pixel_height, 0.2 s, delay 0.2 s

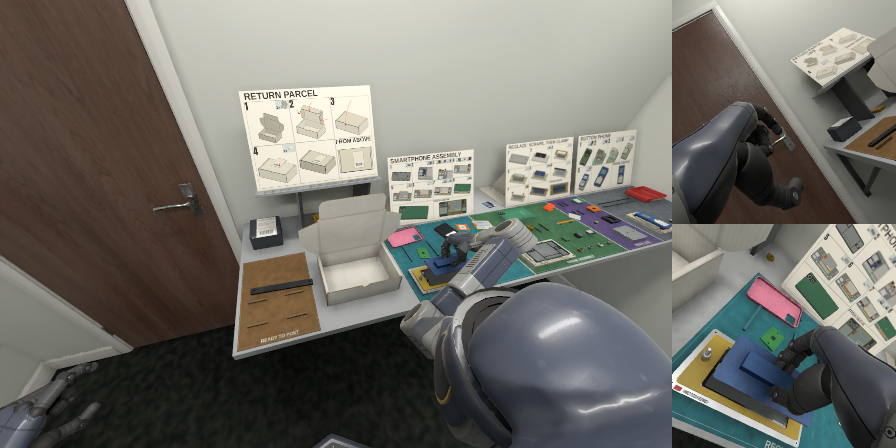R 383 576 496, 1 100 0, -26 0 97, 19, tips 15 29 125, 24 63 126, 6 63 125, -10 43 56, -22 42 51. L -442 489 119, 11 57 81, -8 82 -57, 42, tips 15 -8 118, 15 -86 119, 7 -44 74, -10 -40 66, -21 -39 60. Base. Head -30 40. Camera 663, 0 65 76, 100 0 0

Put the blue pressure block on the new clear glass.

R449259085501500499485t501520493i498489496m500491496r500500500l500500500 L092387174500500500501t500500500i500500500m500500500r500500500l500500500 E501500
